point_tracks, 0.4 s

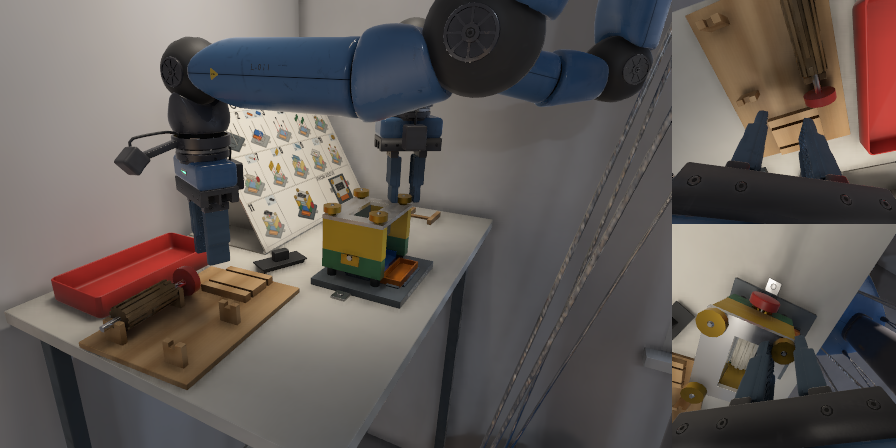R 110 -49 714, -1 94 34, 99 -3 12, 25. L -166 32 586, -1 94 34, -58 -29 76, 36. Base. Camera 326, 2 -94 -34
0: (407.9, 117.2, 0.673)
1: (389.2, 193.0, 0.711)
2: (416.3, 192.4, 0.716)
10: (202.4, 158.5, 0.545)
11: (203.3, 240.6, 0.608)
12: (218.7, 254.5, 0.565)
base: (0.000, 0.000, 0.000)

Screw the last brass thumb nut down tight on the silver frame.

0: (407.8, 117.3, 0.673)
1: (392.9, 190.4, 0.727)
2: (412.7, 195.2, 0.701)
10: (202.4, 158.3, 0.545)
11: (203.3, 240.5, 0.608)
12: (218.7, 254.3, 0.565)
